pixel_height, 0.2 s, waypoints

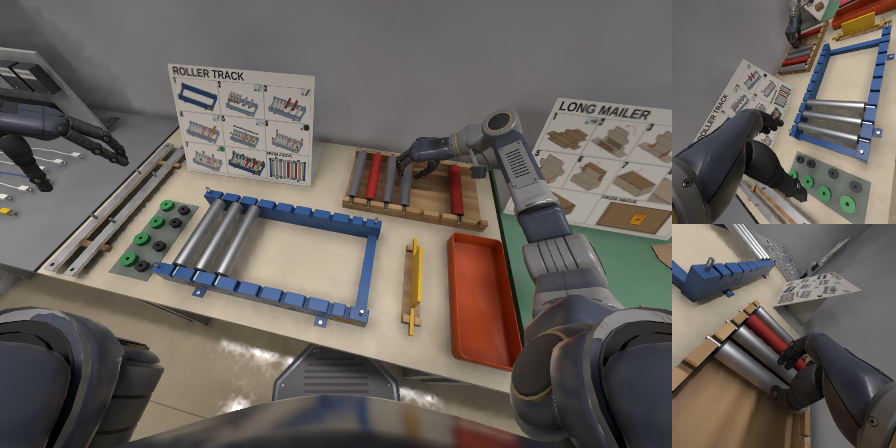R 218 492 509, -18 96 20, -96 -22 18, 33, tips 15 23 124, 23 71 125, 6 71 125, -10 40 66, -21 39 60. L -448 295 309, 0 100 0, -82 0 -58, 96, tips 15 12 123, 21 -106 124, 4 -106 125, -13 -107 122, -28 -104 102. Base. Head 0 56. Camera 559, 0 83 56, 100 0 0

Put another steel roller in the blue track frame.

R407176053499500500499t500500500i500500500m500500500r500500500l500500500 L083170264 B500500500 E500500
